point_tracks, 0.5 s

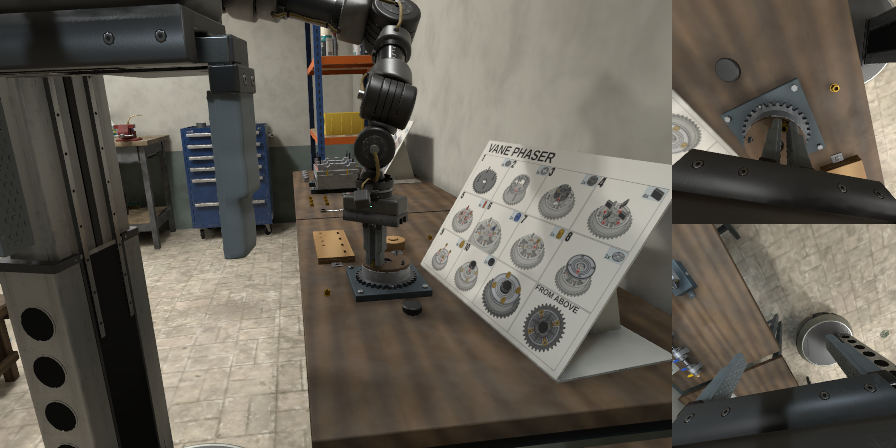R -106 2 209, 3 96 28, -99 0 10, 110. L 74 64 803, 3 96 28, -85 -12 52, 9. Base. Camera 352, -3 -96 -27
0: (68.7, -50.1, 0.175)
1: (247.1, 228.1, 0.202)
2: (-2.3, 227.9, 0.215)
10: (373.8, 194.9, 0.770)
11: (367.2, 255.8, 0.811)
12: (380.9, 258.3, 0.796)
base: (0.000, 0.000, 0.000)

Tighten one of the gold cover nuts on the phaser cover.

0: (68.6, -50.1, 0.175)
1: (247.0, 228.0, 0.202)
2: (-2.3, 227.8, 0.216)
10: (373.8, 194.5, 0.770)
11: (373.0, 252.6, 0.824)
12: (375.1, 260.8, 0.782)
base: (0.000, 0.000, -0.001)
